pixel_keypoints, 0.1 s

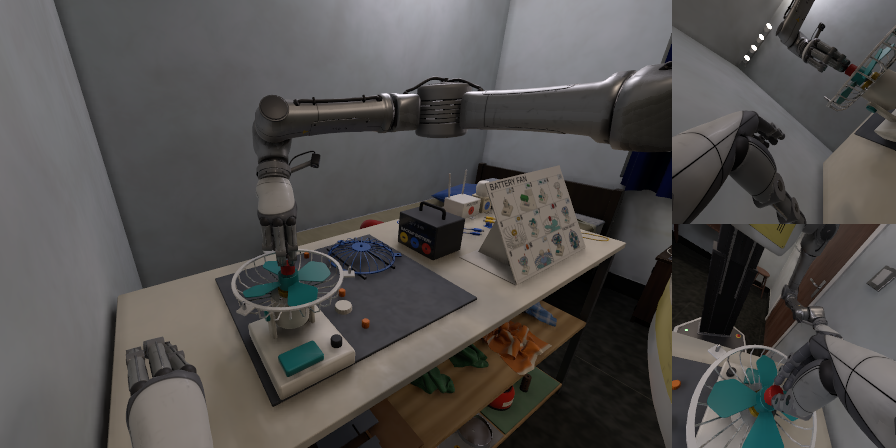R -95 60 591, 0 92 39, 15 38 -91, 13, tips 16 36 135, 25 65 135, 7 65 135, -11 44 72. L -212 221 380, -59 33 74, 25 94 -23, 104, tips 9 10 133, 25 -112 135, 7 -113 135, -11 -113 131. Base. Camera 507, -1 -92 -39

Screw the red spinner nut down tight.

R446458497448541493453550506t500499500m500500499r500500499 L352781499m500500500 B500500500
